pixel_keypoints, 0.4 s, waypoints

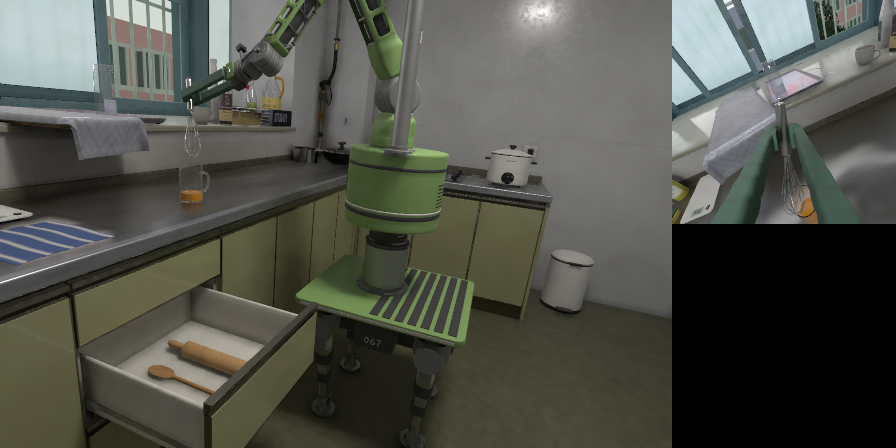R -485 -428 1306, -87 20 45, 47 5 88, 19. Camera 739, 8 -96 -27

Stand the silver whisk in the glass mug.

R376293513346306512350308500
